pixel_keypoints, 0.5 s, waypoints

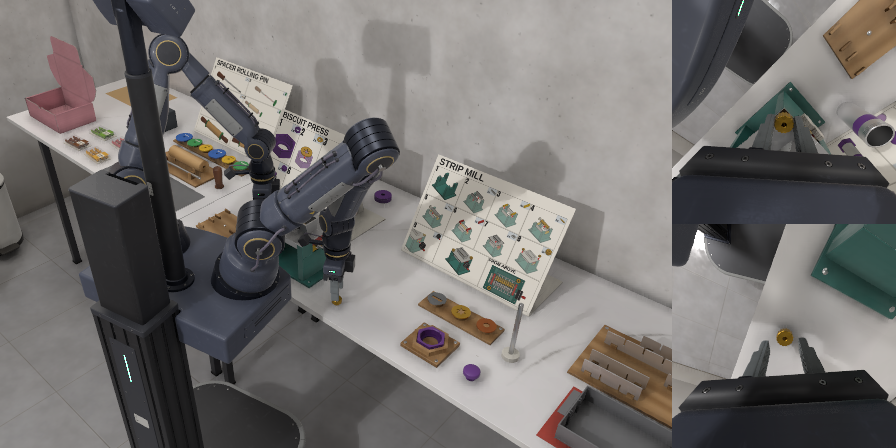R 3 173 1681, 0 82 57, 21 -56 80, 41. L -196 -21 1785, 0 82 57, -1 -57 82, 27. Base. Camera 1148, 0 -82 -57

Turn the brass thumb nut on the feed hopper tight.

R500543500 L426432500432485492425489509 B500500500
